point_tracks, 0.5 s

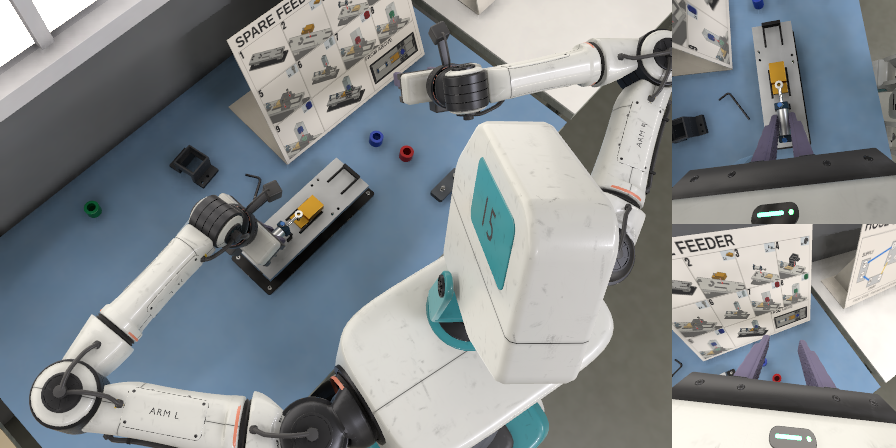R 146 -272 1178, -17 -30 94, 98 -18 12, 54. L -118 25 1182, 22 11 97, 72 65 -24, 20. Base. Camera 1197, 4 -38 -92
0: (434.9, 81.2, 1.065)
1: (395.0, 78.7, 1.174)
2: (433.4, 72.6, 1.183)
10: (248.5, 229.9, 1.065)
11: (278.9, 243.5, 1.177)
12: (263.9, 229.5, 1.186)
base: (0.000, 0.000, 0.000)

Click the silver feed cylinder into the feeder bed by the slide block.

0: (434.9, 81.3, 1.065)
1: (395.1, 78.7, 1.174)
2: (433.5, 72.6, 1.182)
10: (249.3, 232.8, 1.077)
11: (275.6, 242.5, 1.191)
12: (268.1, 235.5, 1.196)
